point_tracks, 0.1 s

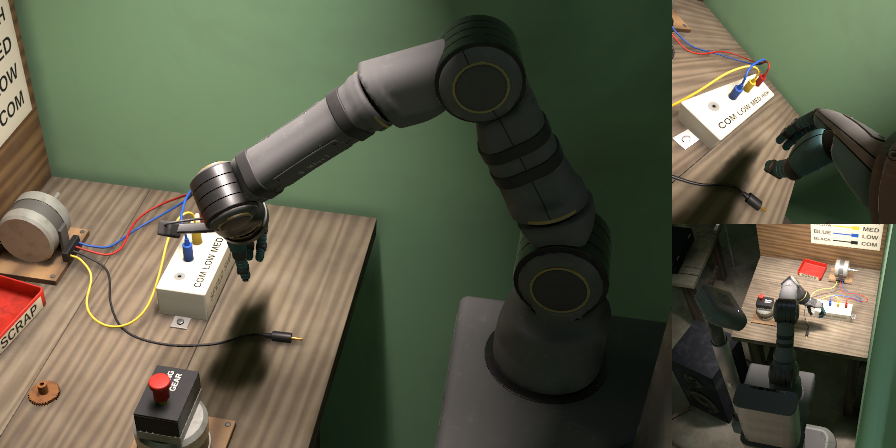R -114 51 1321, 2 79 62, 18 -61 77, 26, tips 13 20 105, 18 59 105, 4 59 105. Base. Camera 960, 0 -78 -62
0: (241.1, 187.7, 1.247)
1: (243.7, 273.2, 1.303)
2: (252.4, 250.5, 1.339)
3: (0.013, 0.020, 0.105)
4: (0.018, 0.059, 0.105)
5: (0.004, 0.059, 0.105)
base: (0.000, 0.000, 0.000)

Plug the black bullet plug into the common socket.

0: (257.5, 206.0, 1.234)
1: (260.9, 291.7, 1.290)
2: (268.6, 268.3, 1.326)
5: (0.004, 0.059, 0.106)
